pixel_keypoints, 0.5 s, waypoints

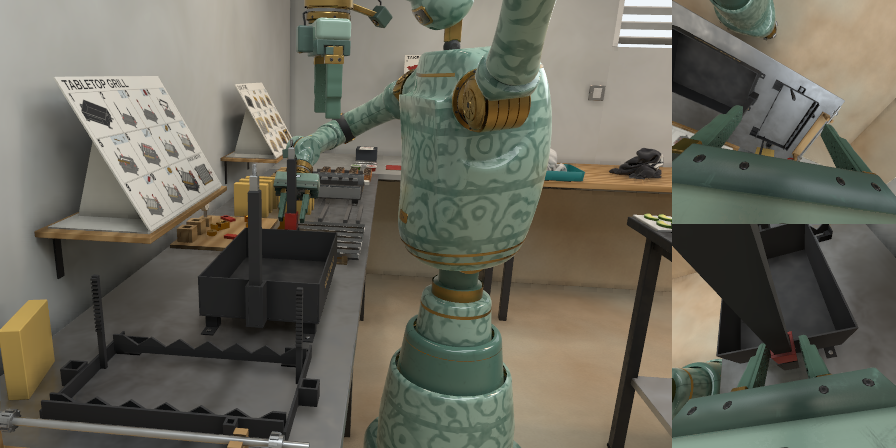R -109 -19 1354, -10 84 -53, -99 -7 8, 42. L -14 -174 817, -3 96 27, 16 27 -95, 110. Base. Camera 484, 3 -96 -27

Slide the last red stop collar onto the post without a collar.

R470394542470449542445446550 L491198500497329500484321500 B500500500
